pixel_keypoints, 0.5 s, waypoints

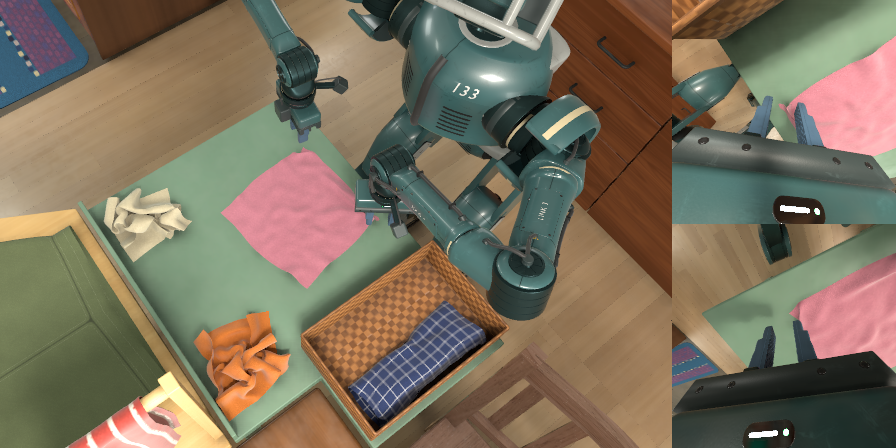R -77 -196 1360, -4 42 91, 45 82 -36, 26. L 87 -11 1284, -4 41 91, -100 -3 -3, 32. Base. Camera 1212, 4 -42 -91

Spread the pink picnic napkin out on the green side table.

R455301499454339499459365498 L551454492531493493557498491
